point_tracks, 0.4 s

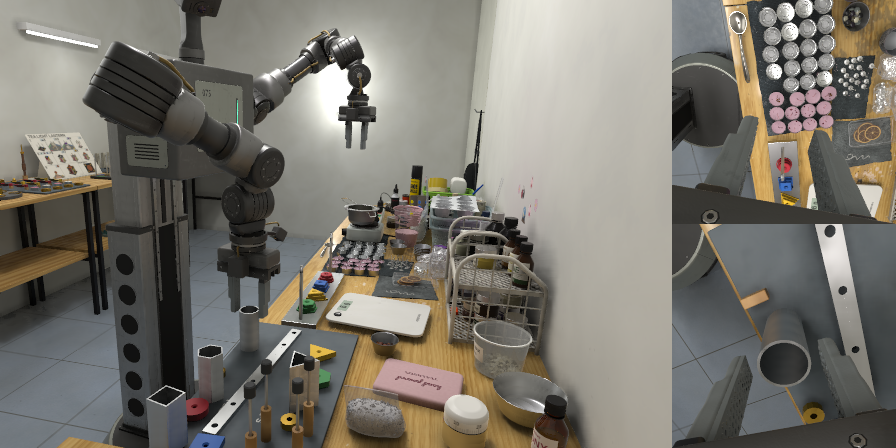R -168 162 866, -4 97 24, 93 12 -36, 52. L 63 -251 1425, -4 97 24, 87 15 -47, 40. Base. Camera 461, 4 -97 -24
0: (247.6, 247.5, 0.838)
1: (232.6, 303.4, 0.879)
2: (264.4, 310.4, 0.854)
10: (356.6, 105.2, 1.397)
11: (363.3, 144.8, 1.411)
12: (346.5, 143.5, 1.439)
base: (0.000, 0.000, 0.000)

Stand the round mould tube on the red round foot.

0: (247.4, 255.2, 0.842)
1: (232.7, 310.6, 0.883)
2: (264.3, 317.6, 0.857)
10: (356.5, 105.1, 1.396)
11: (363.2, 144.7, 1.411)
12: (346.4, 143.5, 1.438)
